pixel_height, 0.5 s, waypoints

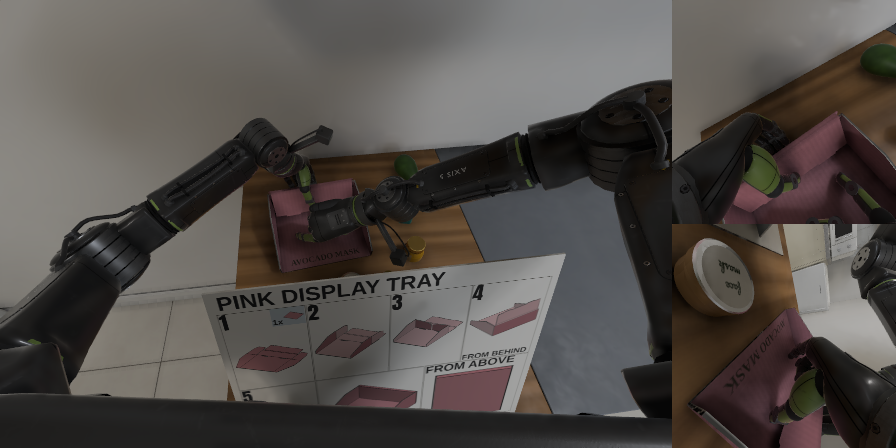R -31 565 371, -22 82 52, -92 0 -39, 58, tips 6 1 124, 11 102 124, 6 45 65, -10 42 58, -22 41 52. L -57 546 455, 29 93 -24, 5 -26 -96, 44, tips 16 -14 124, 21 -73 125, 4 -73 125, -12 -73 121, -28 -75 110. Base. Head 2 56. Camera 575, 0 83 56, 100 0 0

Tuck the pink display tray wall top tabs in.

R323232000498500497498t509498501i505494502m500499505r500499504l500499504 L306194031499500497494t499493500i500500500m500499501r500499500l500499500
